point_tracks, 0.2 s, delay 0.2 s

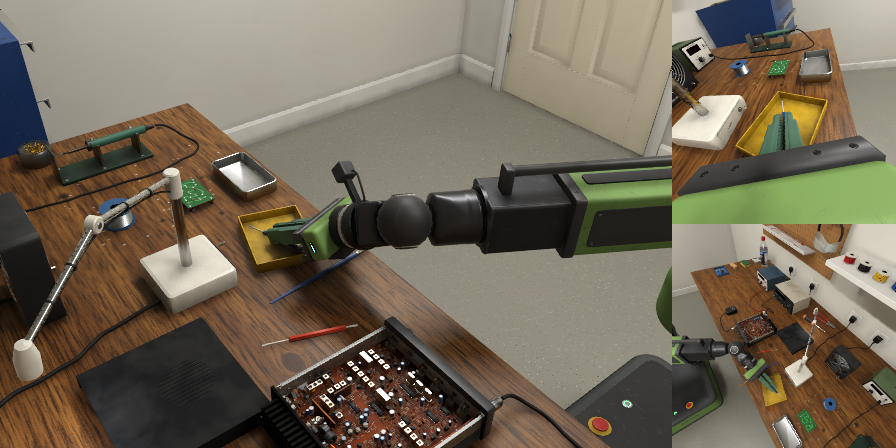R -91 15 1060, -71 7 70, 59 -49 64, 6. Camera 669, 0 -80 -60
0: (330.9, 227.2, 0.976)
1: (272.2, 236.3, 1.051)
2: (282.9, 228.0, 1.069)

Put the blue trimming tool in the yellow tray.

0: (330.9, 226.2, 0.974)
1: (268.9, 238.1, 1.045)
2: (286.1, 224.8, 1.072)
